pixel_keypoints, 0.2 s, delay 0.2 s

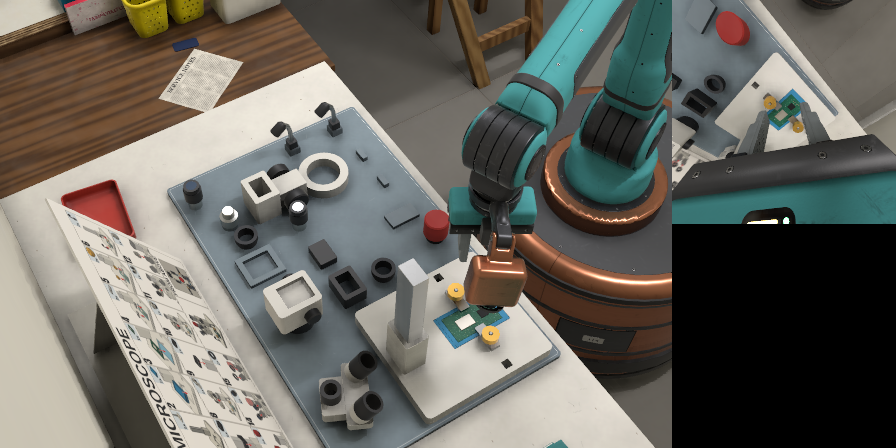R 209 39 1272, 2 60 80, 100 0 -2, 44. Camera 1183, -2 -59 -80

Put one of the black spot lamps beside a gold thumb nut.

R622370542595447541635454537
